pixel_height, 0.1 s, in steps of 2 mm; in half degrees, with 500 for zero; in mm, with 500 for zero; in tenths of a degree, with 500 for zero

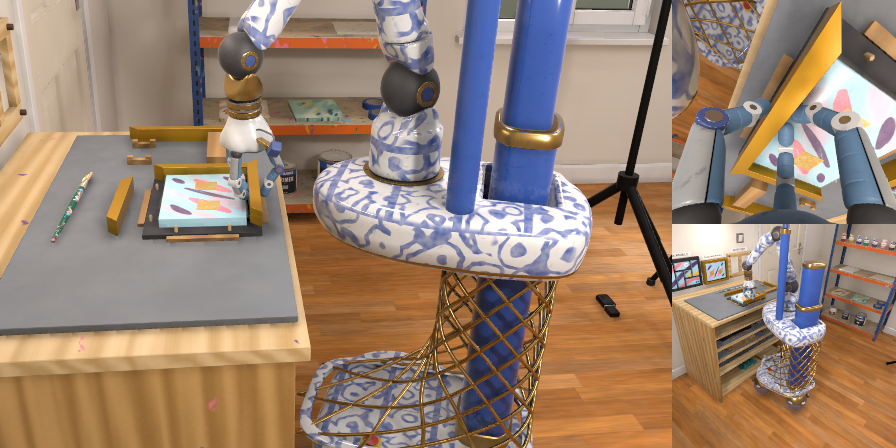R -137 534 1238, 4 99 9, -99 5 -13, 20, tips 0 -24 147, 11 10 143, -12 10 144. Base. Camera 1391, 2 43 90, 100 -3 0

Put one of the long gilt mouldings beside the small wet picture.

R249181437500501501503t500499499i502501500m497501500 B500500500
